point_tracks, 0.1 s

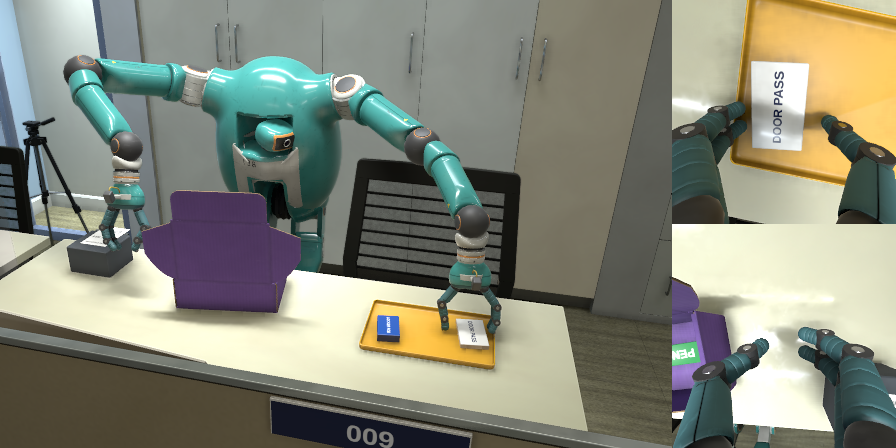R -506 50 1415, -4 100 7, -99 -5 14, 32, tips 0 -25 145, 12 24 147, -12 24 147. L 296 225 1319, 1 98 19, -100 -1 9, 84, tips 0 51 146, 12 -50 147, -12 -50 147. Base. Camera 762, 2 -91 -41
0: (125.1, 193.9, 1.406)
1: (134.4, 244.5, 1.411)
2: (114.1, 243.3, 1.418)
3: (0.000, -0.025, 0.145)
4: (0.012, 0.024, 0.147)
5: (-0.012, 0.024, 0.147)
10: (469.2, 271.6, 1.296)
11: (443.8, 322.9, 1.323)
12: (491.1, 324.0, 1.314)
13: (0.000, 0.051, 0.146)
14: (0.012, -0.050, 0.147)
15: (-0.012, -0.050, 0.147)
base: (0.000, 0.000, 0.000)

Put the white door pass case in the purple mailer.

0: (125.0, 194.0, 1.406)
1: (134.5, 244.6, 1.411)
2: (114.0, 243.4, 1.418)
4: (0.012, 0.024, 0.146)
5: (-0.012, 0.024, 0.146)
10: (467.1, 273.3, 1.292)
11: (443.6, 324.6, 1.319)
12: (487.0, 325.7, 1.311)
13: (0.000, 0.047, 0.146)
14: (0.012, -0.046, 0.147)
15: (-0.012, -0.047, 0.147)
